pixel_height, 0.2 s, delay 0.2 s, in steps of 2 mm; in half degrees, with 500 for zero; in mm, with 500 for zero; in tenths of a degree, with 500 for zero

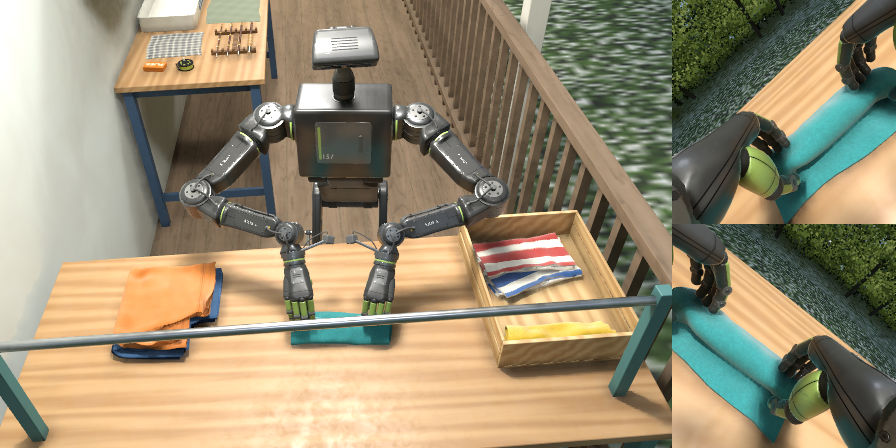R -111 1267 1073, 9 99 -14, 13 -15 -98, 37, tips 15 21 124, 21 73 125, 4 73 125, -13 74 122, -28 76 109. L 53 1266 1066, -11 99 -12, 23 15 96, 38, tips 15 -20 125, 21 -73 125, 4 -73 125, -12 -73 121, -28 -75 109. Base. Camera 2119, -2 66 75, 100 3 0

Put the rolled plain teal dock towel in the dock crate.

R307314436520499499501t500500500i500501500m500500500r500499500l500500500 L368314436519501499501t500500500i500500500m500500500r500500500l500500500 B500500500
